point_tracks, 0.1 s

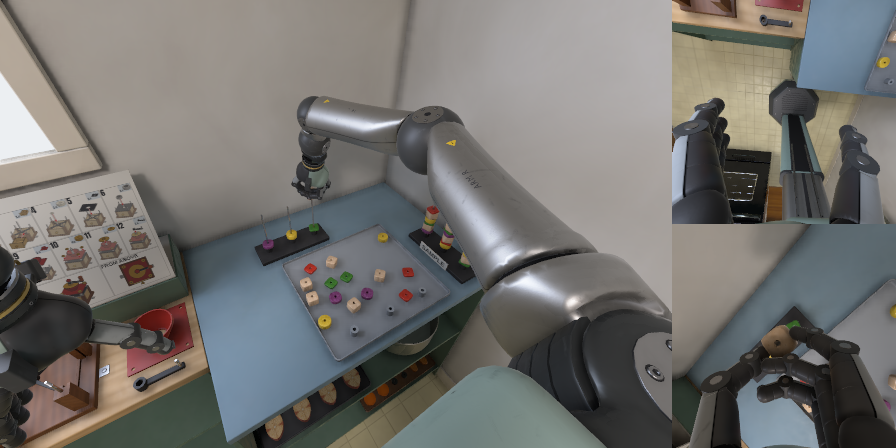R -77 -94 883, -11 46 88, 97 25 -1, 0, tips 0 -26 146, 23 15 147, 0 -15 123, -23 -20 110. L -290 184 339, 0 75 67, 85 -35 39, 126, tips 0 76 145, 23 -74 147, 0 -74 147, -23 -74 147. Base. Head -32 42. Camera 728, 0 -74 -67
0: (311.8, 168.8, 0.777)
1: (307.4, 192.2, 0.883)
2: (313.6, 193.8, 0.883)
3: (0.000, -0.026, 0.146)
4: (0.023, 0.015, 0.147)
5: (0.000, -0.015, 0.123)
6: (-0.023, -0.020, 0.110)
10: (18.7, 326.2, 0.259)
11: (159.9, 344.8, 0.368)
12: (14.2, 414.1, 0.310)
13: (0.000, 0.076, 0.145)
14: (0.023, -0.074, 0.147)
15: (0.000, -0.074, 0.147)
16: (-0.023, -0.074, 0.147)
base: (0.000, 0.000, 0.000)
head: (-0.554, 0.728)

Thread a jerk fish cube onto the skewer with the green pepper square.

0: (312.0, 167.9, 0.783)
1: (307.6, 191.2, 0.889)
2: (313.8, 192.7, 0.889)
3: (0.000, -0.024, 0.145)
4: (0.023, 0.012, 0.146)
10: (18.5, 326.3, 0.259)
11: (159.8, 344.9, 0.368)
12: (14.1, 414.2, 0.310)
